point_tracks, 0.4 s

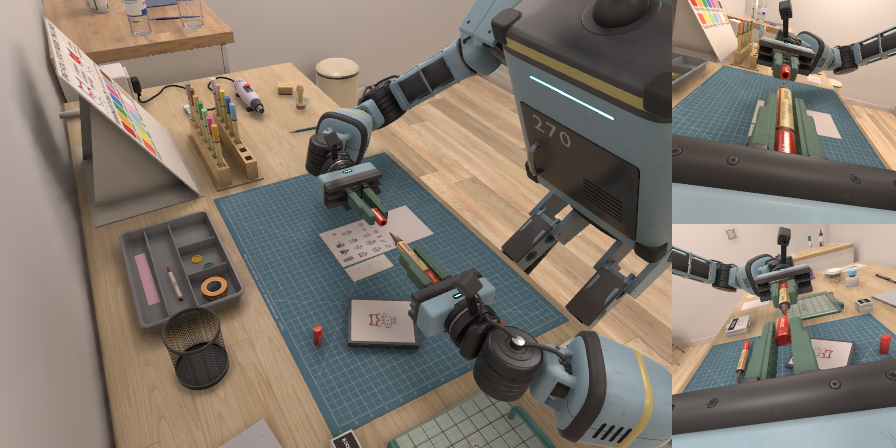R 68 -16 801, 44 59 -68, -90 28 -34, 15. L 120 54 724, -45 -58 68, 89 -29 35, 15. Base. Camera 652, 1 -76 -65
0: (342.9, 177.4, 0.882)
1: (383.4, 211.1, 0.807)
2: (365.9, 216.6, 0.795)
10: (461.0, 312.6, 0.643)
11: (421.2, 254.3, 0.730)
12: (402.5, 261.4, 0.718)
base: (0.000, 0.000, 0.000)

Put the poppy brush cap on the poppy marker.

0: (343.2, 178.5, 0.881)
1: (380.3, 213.4, 0.804)
2: (370.0, 216.7, 0.797)
10: (459.9, 310.9, 0.645)
11: (416.4, 254.7, 0.730)
12: (405.7, 258.8, 0.723)
